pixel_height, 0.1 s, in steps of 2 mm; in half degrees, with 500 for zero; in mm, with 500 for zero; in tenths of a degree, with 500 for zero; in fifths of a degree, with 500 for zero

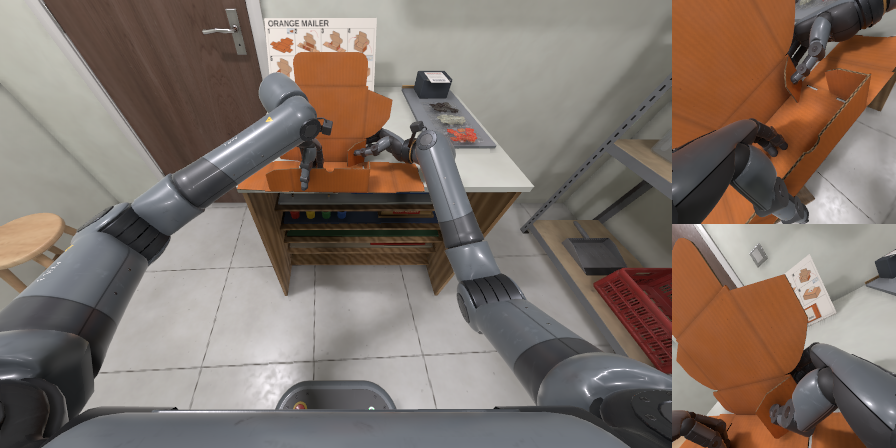R 65 374 606, -94 35 1, 1 -1 100, 22, tips 17 27 123, 25 66 124, 6 65 124, -14 63 121. L -68 396 499, -5 96 -28, -25 -28 -93, 76, tips 17 0 125, 28 -93 125, 6 -94 124, -16 -89 121. Base. Head 0 50. Camera 1228, 0 76 65, 100 0 0

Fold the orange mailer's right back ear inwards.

R356148425500500500489t500506499i499493499m500494499r500498500 L309182408495500501501t500500500i500502501m500500501r500501500 B500500500 E499500
